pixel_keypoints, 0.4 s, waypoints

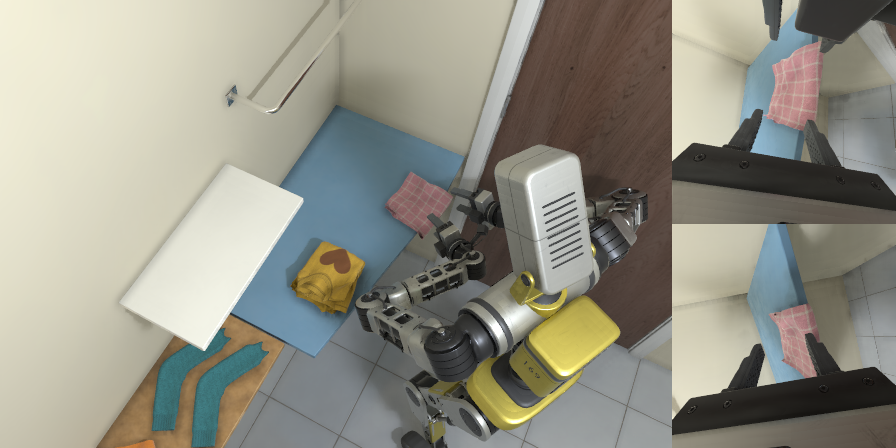R 359 -71 1756, -61 -30 73, 38 70 61, 58. L 284 6 1712, -34 -48 81, 37 72 59, 58. Base. Camera 1554, 0 -50 -86

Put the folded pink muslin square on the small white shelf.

R652518551621474528619497536 L620571549596537535599514526 B500500500
